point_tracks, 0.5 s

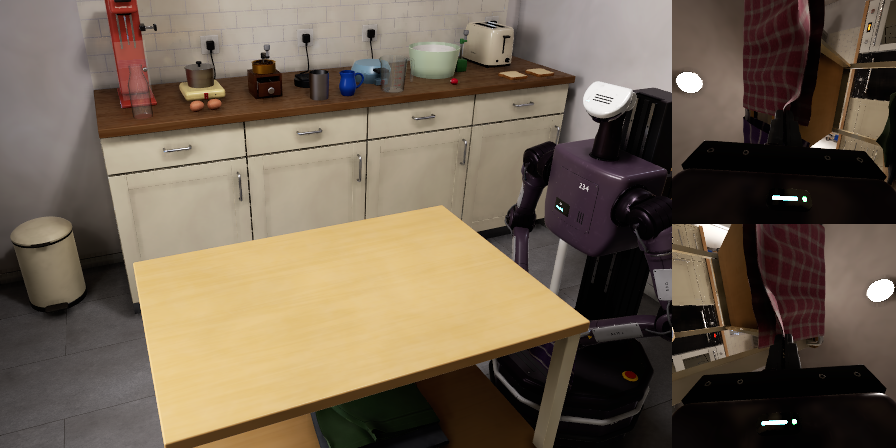R 434 166 1839, -58 -35 -73, 63 -77 -12, 2. L 507 250 1680, -75 -56 -35, -63 77 12, 2. Base. Camera 1597, 0 -88 -47
0: (487.6, 286.2, 1.928)
1: (470.6, 278.3, 1.841)
2: (475.2, 273.0, 1.838)
10: (537.6, 330.7, 1.723)
11: (508.9, 312.9, 1.681)
12: (513.9, 307.2, 1.679)
base: (0.000, 0.000, 0.000)

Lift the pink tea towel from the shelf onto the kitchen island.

0: (496.9, 274.5, 1.922)
1: (474.5, 275.0, 1.845)
2: (477.4, 269.6, 1.840)
10: (548.5, 317.5, 1.717)
11: (513.7, 309.7, 1.684)
12: (517.1, 303.9, 1.678)
